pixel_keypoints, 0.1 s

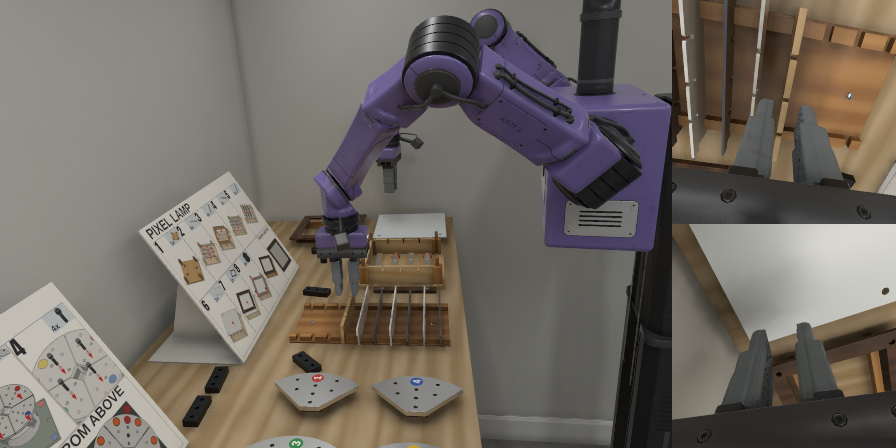R 161 -108 1488, 8 94 33, -33 34 -88, 23. L 22 125 999, 9 94 33, -98 2 20, 20. Base. Camera 531, -8 -94 -33

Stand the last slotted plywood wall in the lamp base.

R552383500 L505515502500600502520600502 B500500500
